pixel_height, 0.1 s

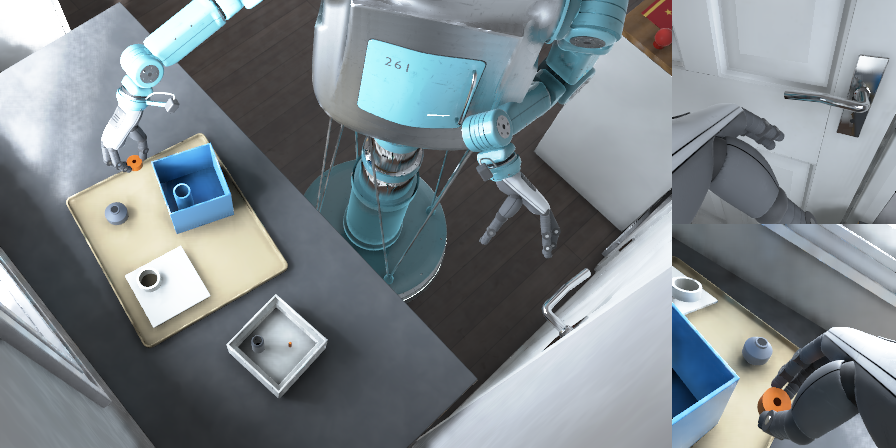R -345 1382 733, 16 97 -19, -76 0 -65, 24, tips 15 25 124, 21 65 126, 4 65 126. L 415 1201 488, -13 72 -68, -98 0 18, 96, tips 15 12 123, 21 -106 124, 4 -106 125. Base. Camera 1460, 6 92 40, 100 -7 0

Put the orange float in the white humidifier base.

R132157091500499500485t501511498i500493498m500496499 L516243259 B500500500
